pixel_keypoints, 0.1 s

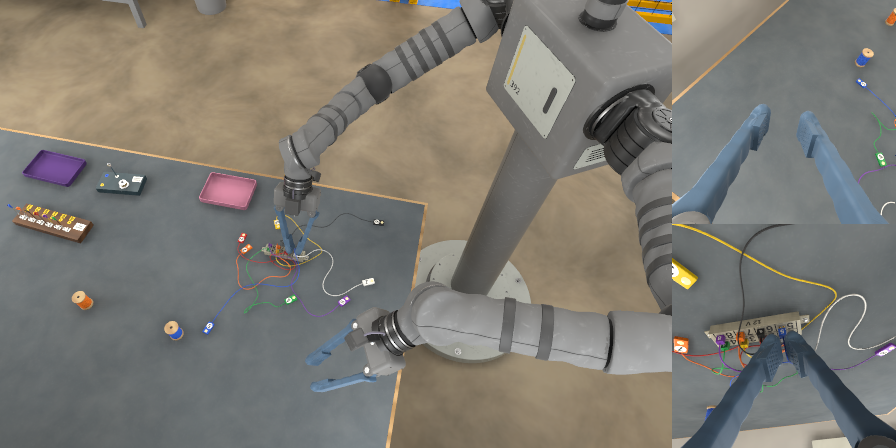R -100 57 1129, -9 85 51, 97 19 -14, 4. L -30 260 816, -73 51 46, -22 -81 54, 30. Camera 1016, -2 -55 -84

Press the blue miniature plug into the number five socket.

R460471504452533504465537503
